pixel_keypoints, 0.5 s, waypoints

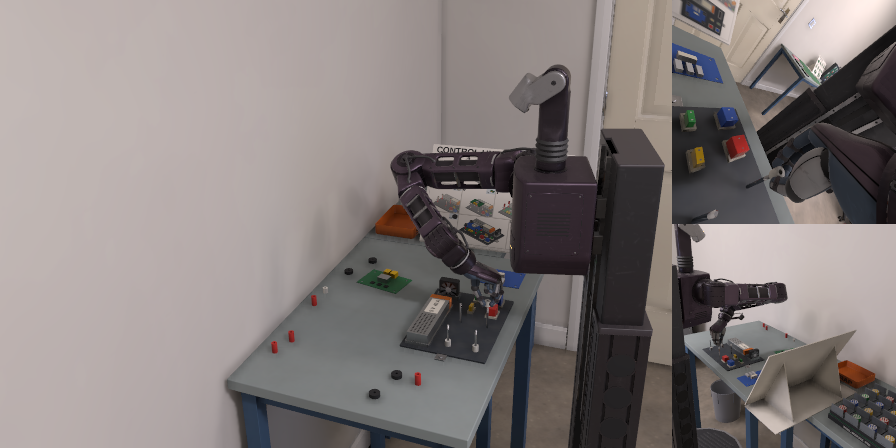R 362 184 1767, 15 93 34, 99 -16 2, 6, tips 12 28 104, 20 48 105, 5 46 106, -8 36 47, -18 35 43. Base. Camera 992, -5 -91 -41

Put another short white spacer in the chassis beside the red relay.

R646549502645619502653617502t500509497i499495498m500495498r500499500l500500500 B500500500
